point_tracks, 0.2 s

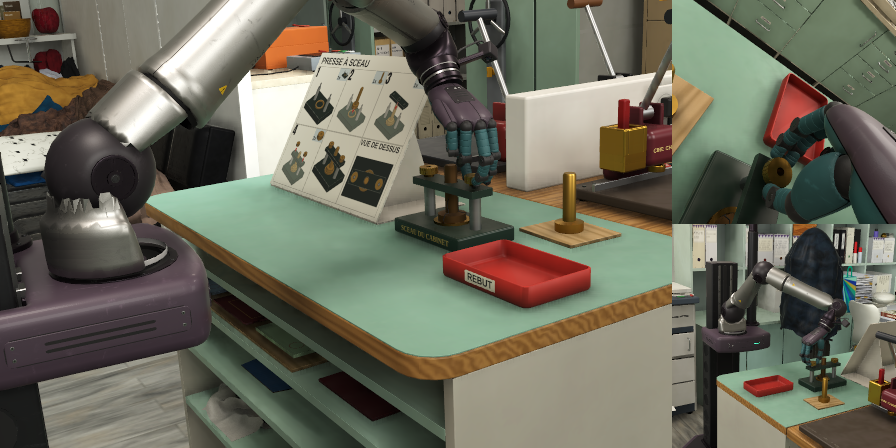R 207 -74 1233, 7 96 27, 40 22 -89, 24, tips 16 26 125, 24 65 126, 6 65 126, -10 40 66, -22 40 59. Camera 382, -7 -96 -27
0: (471.7, 92.4, 1.201)
1: (465.5, 170.7, 1.252)
2: (481.7, 175.6, 1.214)
3: (0.016, 0.026, 0.125)
4: (0.024, 0.065, 0.126)
5: (0.006, 0.065, 0.126)
6: (-0.010, 0.040, 0.066)
7: (-0.022, 0.040, 0.059)

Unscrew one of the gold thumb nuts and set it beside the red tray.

0: (471.6, 92.2, 1.201)
1: (464.9, 172.4, 1.240)
2: (481.9, 173.5, 1.225)
3: (0.018, 0.054, 0.115)
4: (0.022, 0.052, 0.121)
5: (0.006, 0.052, 0.120)
6: (-0.010, 0.040, 0.063)
7: (-0.021, 0.040, 0.056)
